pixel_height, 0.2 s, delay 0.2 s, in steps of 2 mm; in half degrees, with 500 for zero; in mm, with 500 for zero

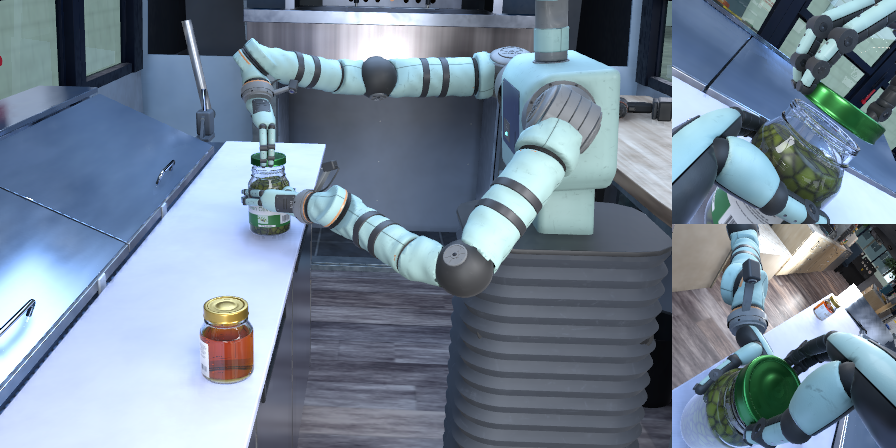R -129 367 1466, 2 100 -1, 15 -1 -99, 63, tips 14 2 105, 17 78 105, 3 77 105. L -125 440 1466, -25 14 96, 97 -1 25, 80, tips 13 6 104, 17 -89 104, 2 -85 106. Camera 1434, 1 33 95, 100 -2 0

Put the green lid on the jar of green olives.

R266161529499500500486t502536494i499474498m501487499 L268191497500500500485t500464501i500520504m501515500
